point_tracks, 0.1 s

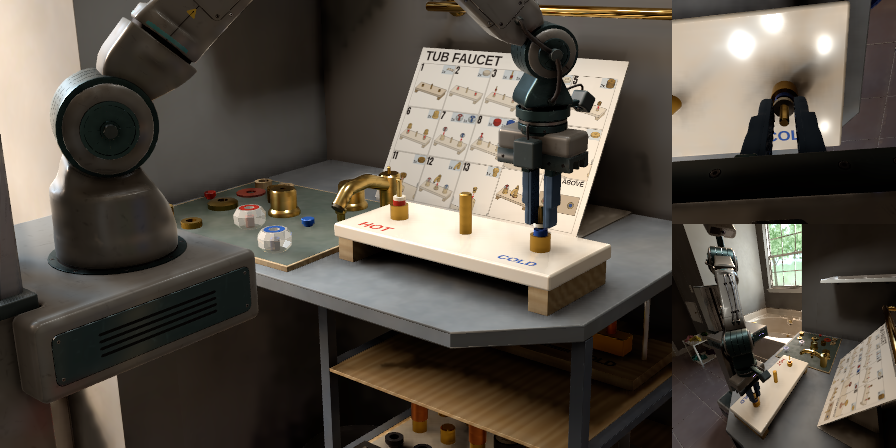R 277 -11 1303, 5 95 32, 72 19 -67, 18. Base. Camera 496, -4 -95 -30
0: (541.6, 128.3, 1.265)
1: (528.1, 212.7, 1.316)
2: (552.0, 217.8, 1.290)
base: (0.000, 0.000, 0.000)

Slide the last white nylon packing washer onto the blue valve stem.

0: (541.4, 130.5, 1.266)
1: (533.6, 215.9, 1.310)
2: (546.3, 218.6, 1.297)
